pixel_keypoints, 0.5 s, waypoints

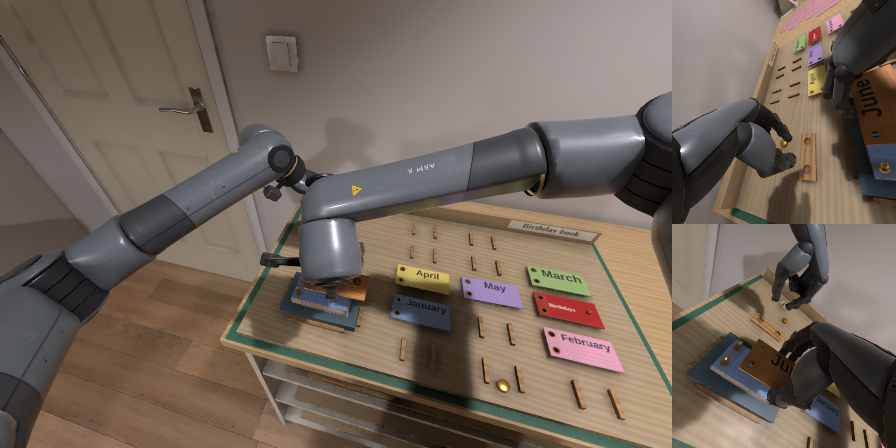R 2 110 551, 0 74 67, 26 -65 72, 54, tips 16 12 123, 27 82 125, 6 82 124, -13 42 57. L -26 -3 641, 0 73 68, -97 17 -18, 7, tips 17 -29 123, 25 -63 125, 6 -44 75, -13 -40 67. Base. Camera 557, 0 -73 -68

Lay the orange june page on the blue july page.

R484521529481602537490567515t501511499i500494500m500495499r500499500 L486430500481498499495495501t500501500i500500500m500499499r500500500 B500500500
